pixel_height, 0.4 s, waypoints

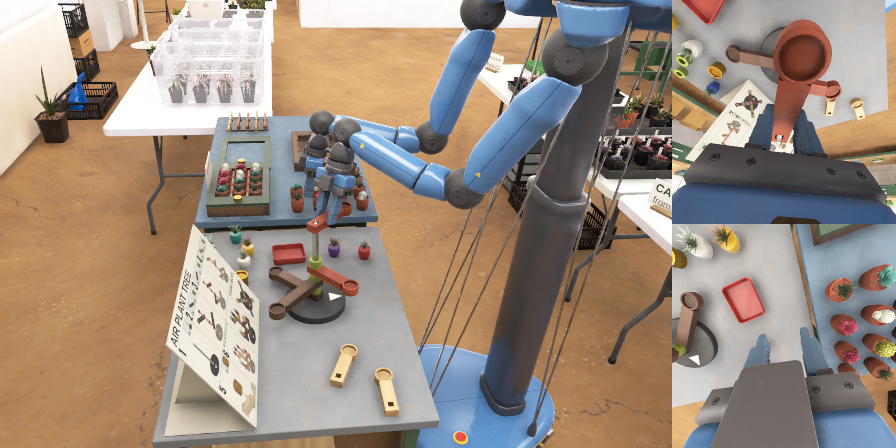R -66 797 1465, -18 98 0, 1 0 100, 45. L -9 723 1179, -22 94 -27, 78 0 -62, 29. Base. Camera 989, 1 53 85, 100 -2 0

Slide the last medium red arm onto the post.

R308188191 L324233213500500500488 B500500500
